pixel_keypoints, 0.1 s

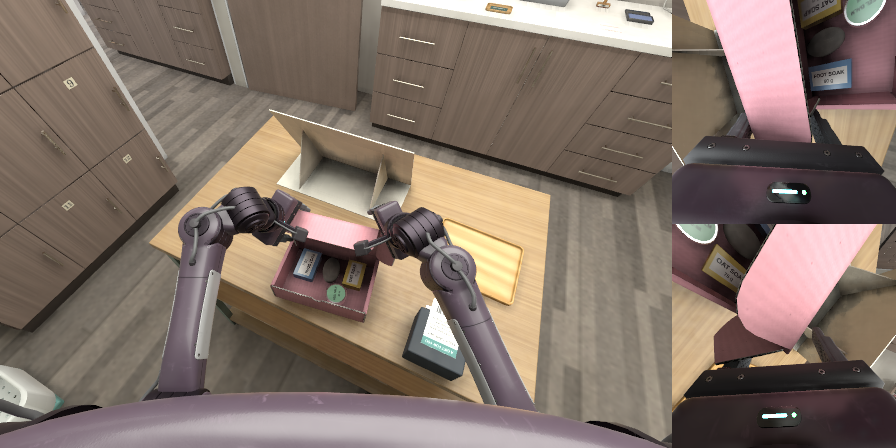R 105 11 704, -15 -1 99, -44 -90 -8, 80. L -96 -2 727, 30 11 95, -51 86 7, 71. Base. Camera 1564, 0 -58 -82

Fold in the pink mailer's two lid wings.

R562508499 L431484510450520500466476507 B500500500
